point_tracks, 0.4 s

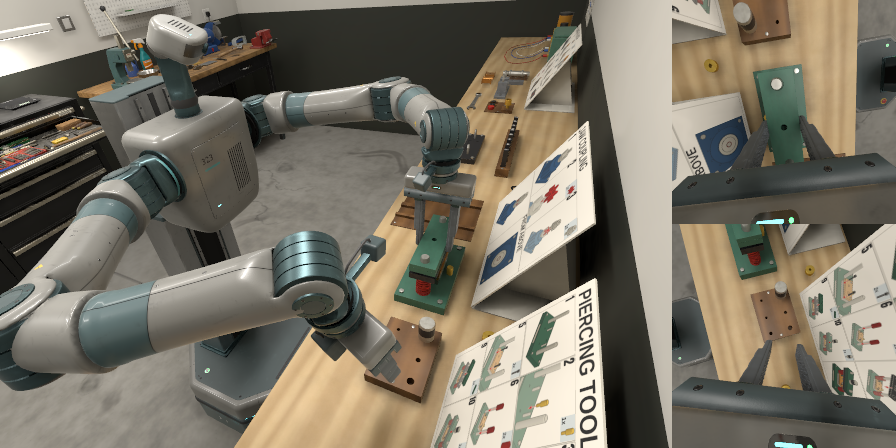R 65 207 555, 36 60 71, 62 42 -66, 44. L 216 38 801, 9 80 59, -89 -20 42, 54. Base. Camera 629, -10 -80 -59
0: (352.1, 327.5, 0.469)
1: (363.4, 345.4, 0.576)
2: (393.0, 373.6, 0.534)
10: (437.3, 194.0, 0.729)
11: (416.9, 236.5, 0.816)
12: (450.5, 244.1, 0.785)
base: (0.000, 0.000, 0.000)

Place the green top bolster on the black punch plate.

0: (351.5, 327.0, 0.469)
1: (362.9, 345.1, 0.576)
2: (392.4, 373.2, 0.534)
10: (436.9, 195.2, 0.731)
11: (418.9, 237.9, 0.816)
12: (447.8, 244.5, 0.789)
